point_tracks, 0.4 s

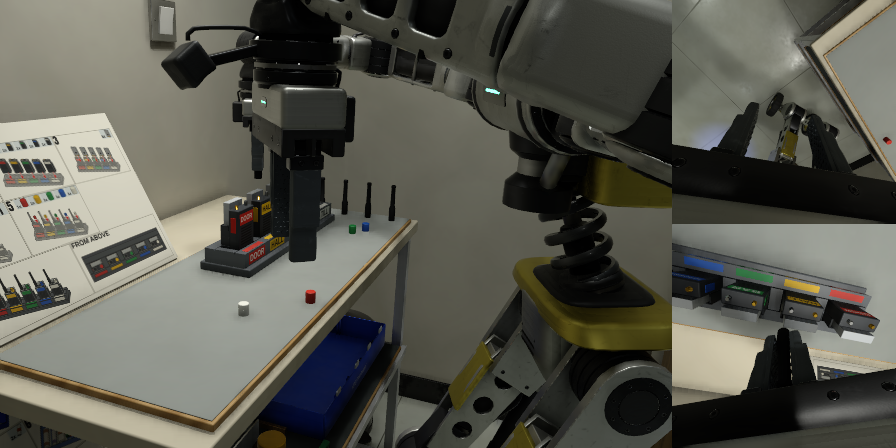R -148 -115 1071, -4 96 29, 7 29 -95, 14. L -36 8 468, -4 96 28, -32 -28 91, 54. Base. Camera 1180, 4 -96 -28
0: (256.7, 97.4, 1.037)
1: (257.3, 160.5, 1.087)
2: (256.2, 163.7, 1.055)
10: (294.2, 83.4, 0.434)
11: (281.0, 220.2, 0.501)
12: (303.2, 246.9, 0.434)
base: (0.000, 0.000, 0.000)

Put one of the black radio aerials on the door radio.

0: (238.8, 98.4, 0.946)
1: (238.2, 168.0, 0.989)
2: (240.5, 170.3, 0.971)
10: (294.2, 83.6, 0.434)
11: (281.0, 220.3, 0.501)
12: (303.2, 247.1, 0.434)
